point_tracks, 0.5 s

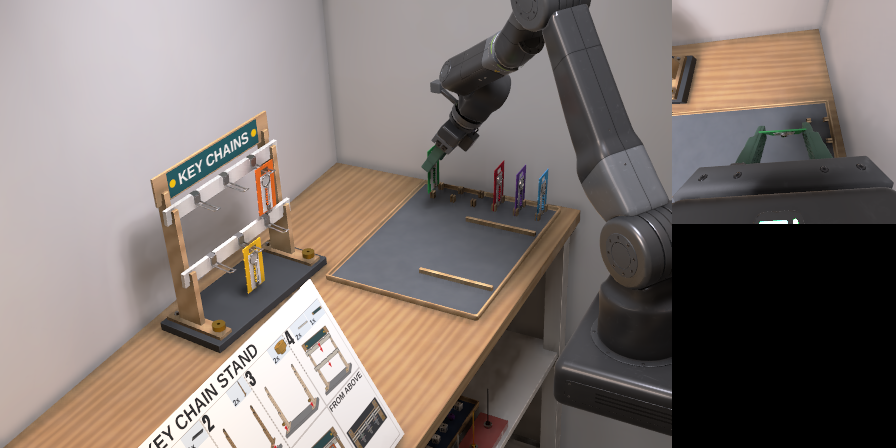R 211 -138 2108, -41 60 69, 52 -47 72, 51. Base. Camera 1107, -8 -86 -51
0: (461.3, 121.0, 2.026)
1: (426.0, 165.6, 2.083)
2: (440.8, 151.6, 2.134)
base: (0.000, 0.000, 0.000)

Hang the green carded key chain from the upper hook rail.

0: (414.8, 134.8, 1.926)
1: (380.4, 180.0, 1.988)
2: (395.0, 167.1, 2.031)
